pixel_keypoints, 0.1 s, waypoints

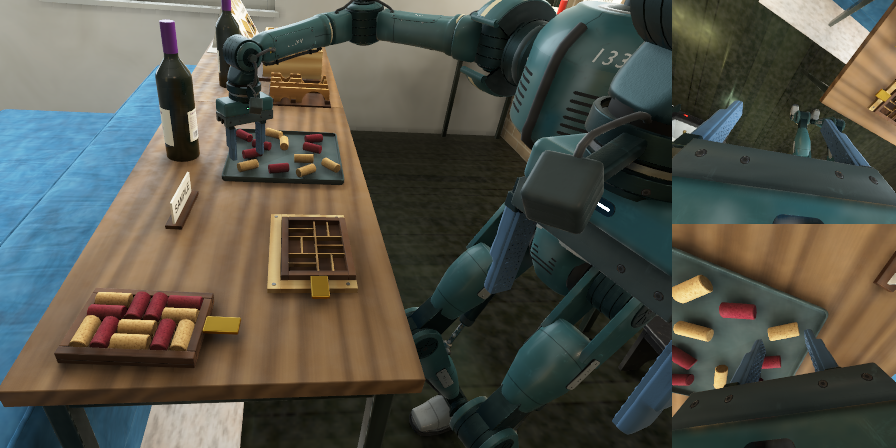R -199 -163 987, -8 83 56, -79 30 -54, 55. L 150 74 298, -8 83 56, -37 -54 75, 110. Base. Camera 1302, 8 -83 -56

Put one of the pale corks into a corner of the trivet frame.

R408325510425397509395408509 L803426500 B500500500
